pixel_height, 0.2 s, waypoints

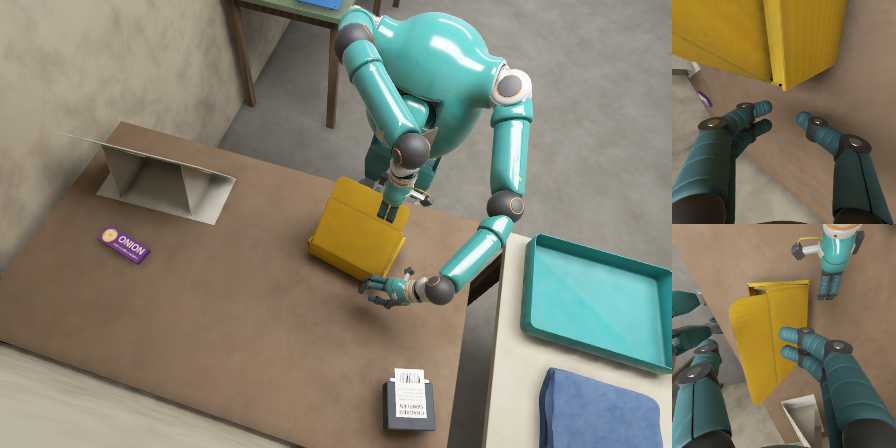R 178 837 484, -1 100 -3, -48 -3 -88, 69, tips 0 -83 142, 12 3 143, -12 3 143. L 151 1082 355, -65 73 20, 60 66 -46, 26, tips 0 22 145, 12 -21 147, -12 -21 146. Base. Camera 1146, 5 88 47, 100 -5 0

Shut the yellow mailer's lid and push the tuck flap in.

R389213299501500500499t500500500i500500500m500500500 L368290064500500500501t500500500i500501500m500501500
